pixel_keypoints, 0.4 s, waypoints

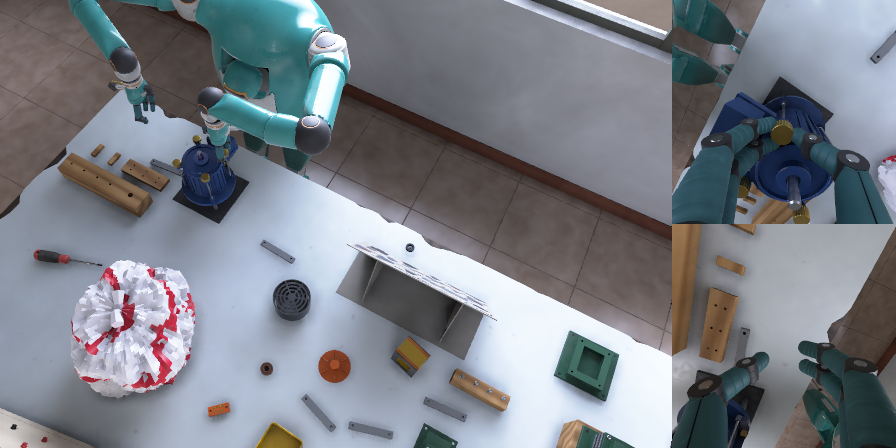R -606 -353 1714, -4 45 89, 8 -89 45, 32, tips 0 -25 145, 12 24 146, -12 24 146. L -336 -213 1597, -5 45 89, 4 89 -45, 12, tips 0 15 144, 12 -16 146, -12 -11 146. Base. Camera 1529, 4 -46 -89

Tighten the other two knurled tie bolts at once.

R300297500309346499313323501t500500500i500500500m500500500 L382355499387400498388382500t500504500i500496501m500496501 B500500500
